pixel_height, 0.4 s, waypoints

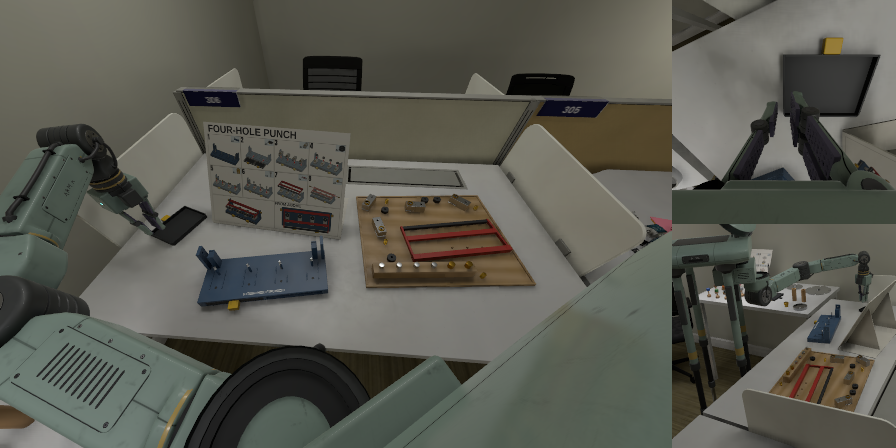R -519 470 415, 0 100 0, 41 0 91, 16. Base. Head -28 48. Camera 543, 0 74 67, 100 0 0

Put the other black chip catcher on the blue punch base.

R153229058501500501500 B500500500
